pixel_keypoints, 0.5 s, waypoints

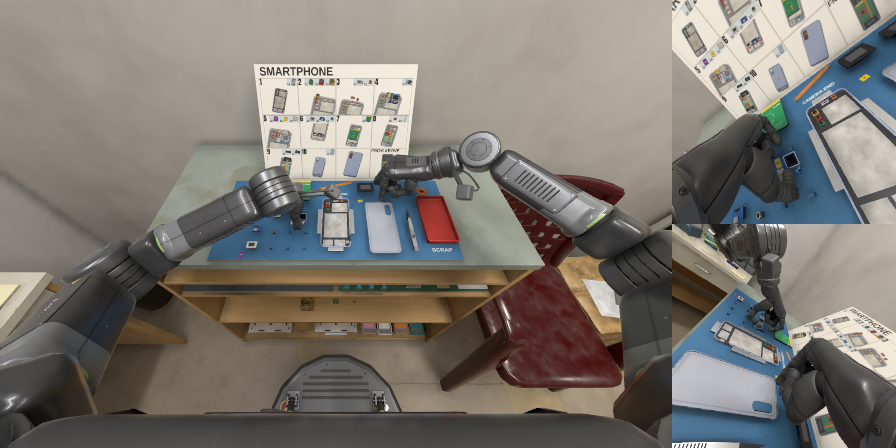R 118 -70 592, -33 50 80, -91 -40 -12, 0, tips 21 45 80, 17 48 125, 6 44 75, -10 40 66, -23 39 60. L -98 -24 624, 0 59 80, 8 80 -59, 24, tips 16 -19 107, 17 -73 107, 6 -44 73, -10 -40 65, -21 -39 58. Base. Head 0 50. Camera 494, 0 -61 -79

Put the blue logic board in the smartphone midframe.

R573407500t500500500i500500501m500499501r500500500l500500500 L455428480461488486462472479t500500499i500500500m500500501r500500502l500500501 B500500500 E499499
